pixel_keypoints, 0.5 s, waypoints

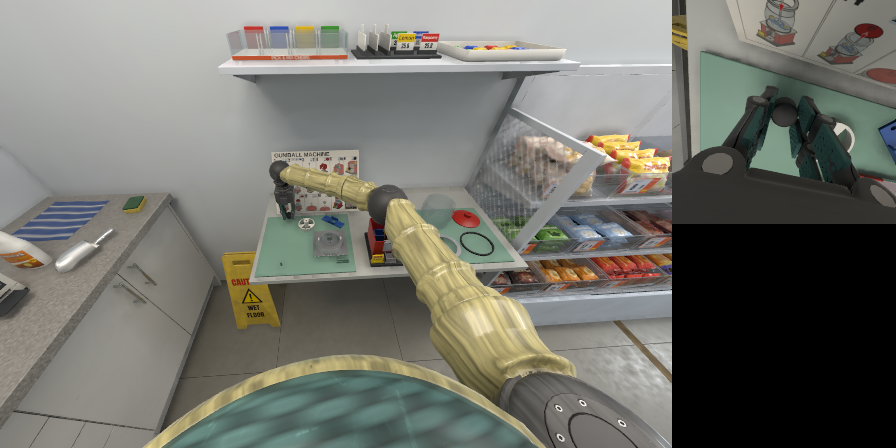R -224 -49 1066, 0 71 71, 100 -4 4, 26. Base. Head -14 44. Camera 761, 0 -72 -70

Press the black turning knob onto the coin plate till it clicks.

R462462411462485439469485439 B500500500
